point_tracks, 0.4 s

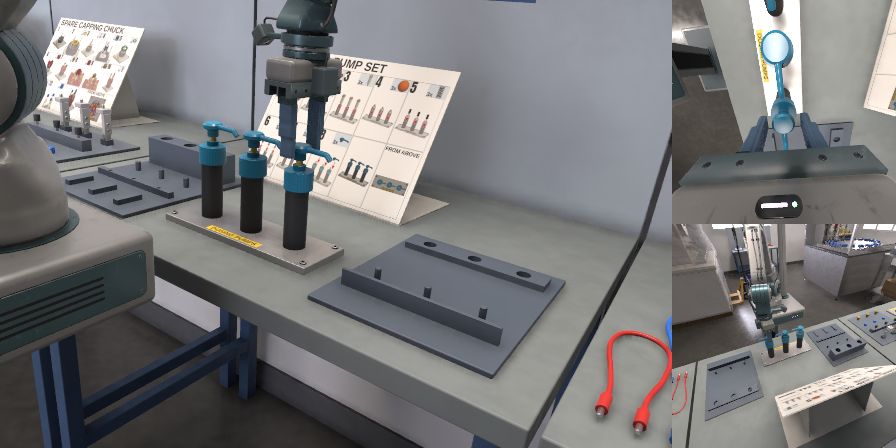R -50 -111 781, -8 93 36, 59 -25 77, 46. Base. Camera 339, 8 -93 -36
0: (305.1, 57.8, 0.738)
1: (284.5, 148.5, 0.755)
2: (314.1, 142.2, 0.806)
base: (0.000, 0.000, 0.000)

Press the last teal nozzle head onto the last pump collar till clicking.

0: (289.4, 5.3, 0.714)
1: (268.5, 100.1, 0.732)
2: (300.0, 96.7, 0.783)
